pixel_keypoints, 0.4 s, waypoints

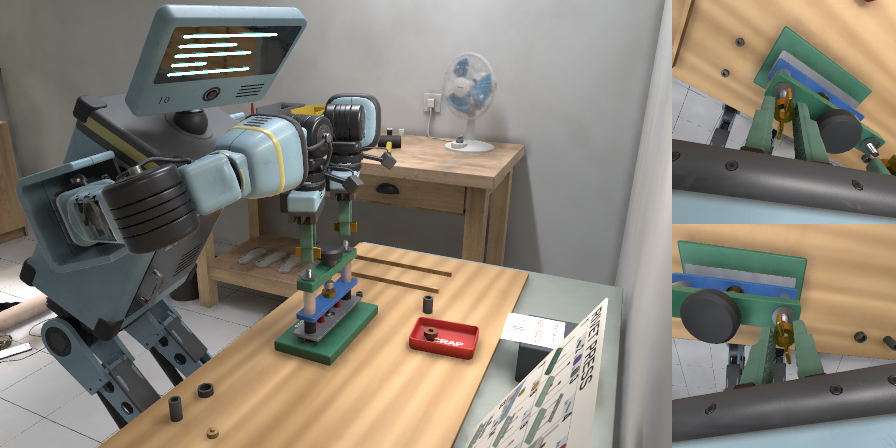R -48 51 994, 1 94 33, -12 33 -94, 20. L 19 6 1119, 1 94 33, -12 33 -94, 20. Base. Camera 1390, -1 -94 -33

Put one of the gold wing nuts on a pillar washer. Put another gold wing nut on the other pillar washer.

R471462506474554497471561516 L508432506508520515509515498
